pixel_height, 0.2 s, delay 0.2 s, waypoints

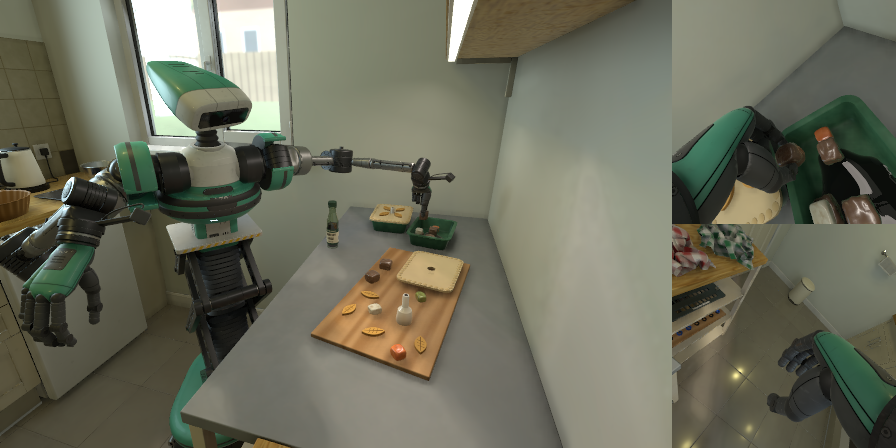R -424 364 462, 0 100 0, -10 0 -99, 40, tips 15 19 124, 21 74 125, 4 74 126, -12 75 122, -27 77 109. L 349 448 1277, 0 100 0, -35 0 -94, 11, tips 15 -29 124, 16 -65 125, 7 -45 64, -10 -42 57, -22 -41 52. Base. Camera 540, 0 36 93, 100 0 0

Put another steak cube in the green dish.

R080326177500500500501t500499500i500500501m500500500r500500500l500500500 L424213084500501500489t500495499i501506499m500500500r500500500l500500500 B500500500
